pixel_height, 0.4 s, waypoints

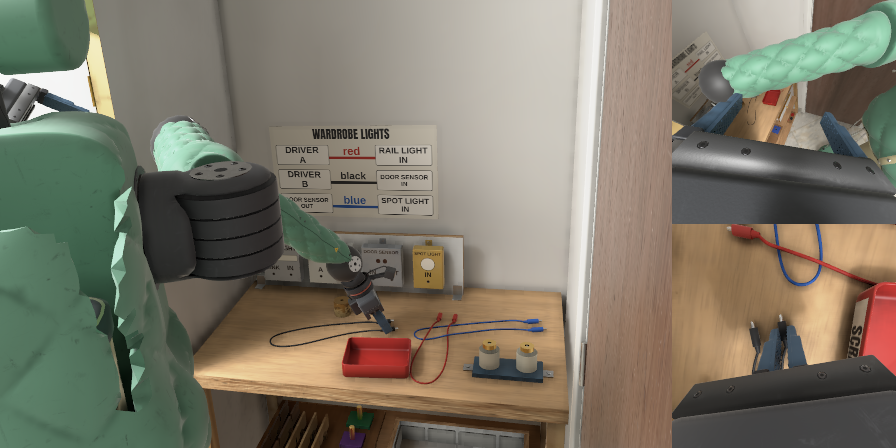R 60 877 1525, 44 90 7, 16 0 -99, 10. L -460 248 1139, 85 50 16, 0 32 -95, 110. Base. Camera 893, -3 36 93, 100 7 0

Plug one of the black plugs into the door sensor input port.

R384315044499500501490 L071131645500500500500 B500501500
